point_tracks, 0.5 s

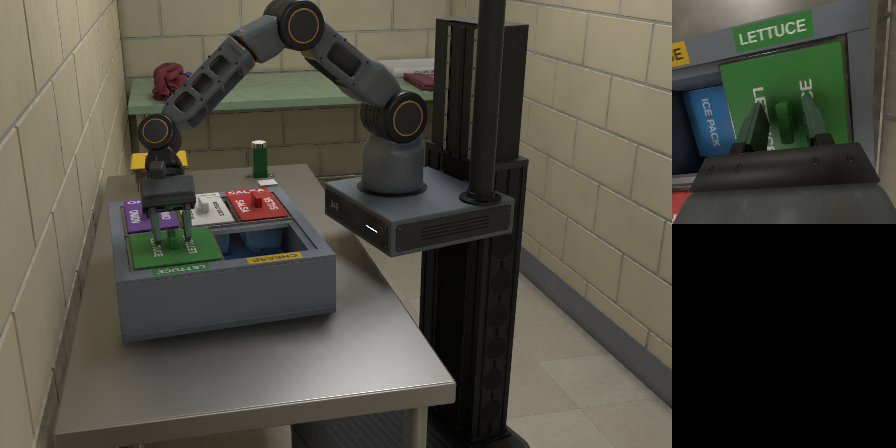R -295 20 1382, 17 97 -20, -95 11 -28, 43. Base. Camera 639, -1 -94 -34
0: (163.5, 170.7, 1.405)
1: (189.1, 231.9, 1.390)
2: (154.0, 235.8, 1.373)
base: (0.000, 0.000, 0.000)

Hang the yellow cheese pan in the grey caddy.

0: (171.1, 149.8, 1.421)
1: (203.2, 209.7, 1.406)
2: (151.1, 214.5, 1.387)
